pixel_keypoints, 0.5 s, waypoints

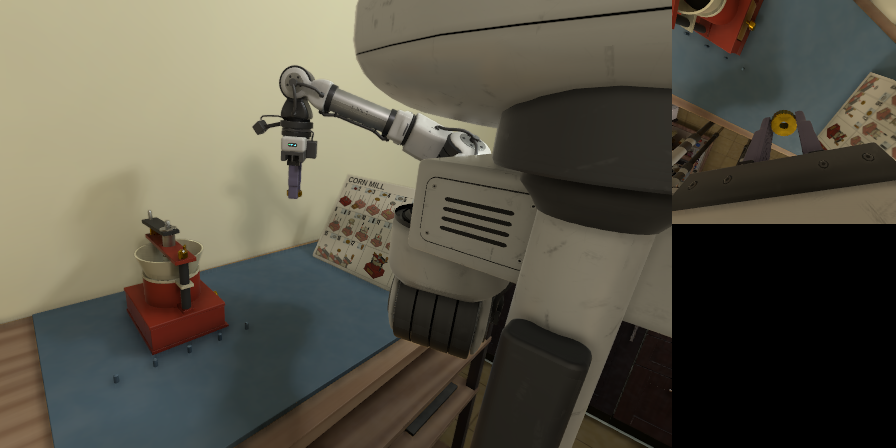R -93 -74 761, -7 95 30, 2 -30 95, 32. Base. Camera 1362, 7 -95 -30

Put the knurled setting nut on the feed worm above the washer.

R424368459425454484420452438
